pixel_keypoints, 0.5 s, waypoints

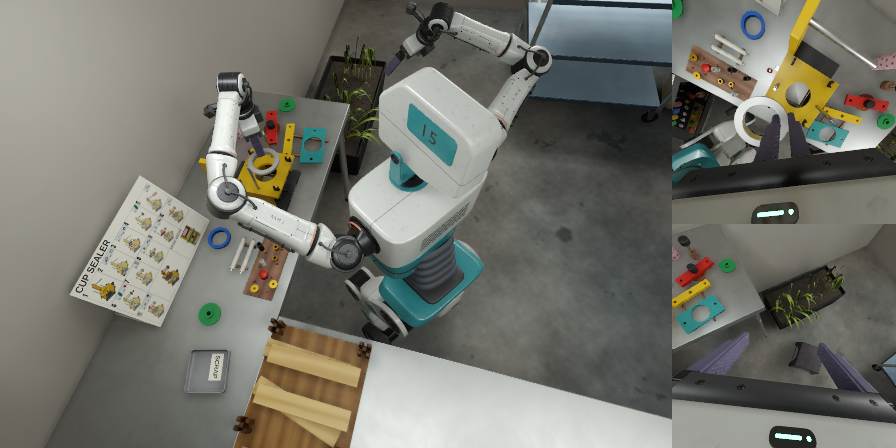R 233 -563 1308, -23 6 97, 78 -59 22, 128. L -240 -231 1181, 9 46 88, -38 -80 46, 15. Base. Camera 1209, -9 -45 -89

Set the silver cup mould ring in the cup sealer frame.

R581230500550273500581241500 L412353595421386584424392590 B500500500
